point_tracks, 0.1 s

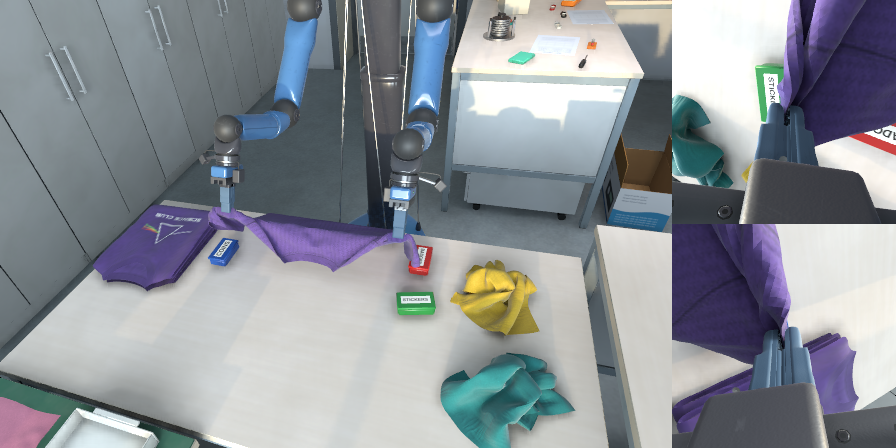R -312 -47 1264, -6 97 25, -32 21 -92, 3. L 160 22 1118, -7 97 25, 32 -22 92, 2. Base. Camera 1713, -8 -77 -63
0: (226.7, 165.0, 1.234)
1: (228.7, 206.1, 1.274)
2: (224.3, 207.5, 1.253)
10: (402.8, 185.2, 1.088)
11: (398.7, 230.8, 1.129)
12: (397.1, 232.9, 1.108)
base: (0.000, 0.000, 0.000)

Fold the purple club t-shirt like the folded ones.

0: (226.6, 165.0, 1.234)
1: (228.4, 206.1, 1.273)
2: (224.4, 207.4, 1.254)
10: (402.9, 185.2, 1.088)
11: (398.7, 230.9, 1.127)
12: (397.2, 232.8, 1.109)
base: (0.027, 0.000, 0.000)
